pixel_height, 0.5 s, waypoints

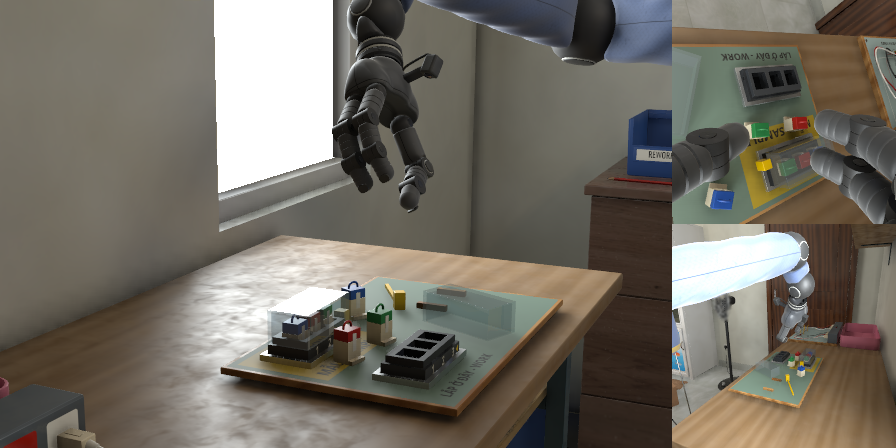R 64 214 1212, 5 71 -70, -64 -52 -57, 45, tips 0 -37 175, 15 31 177, -15 31 177. Camera 406, 0 21 98, 100 0 0

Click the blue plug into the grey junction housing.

R372201165534465526511t500497501i500508501m500507501
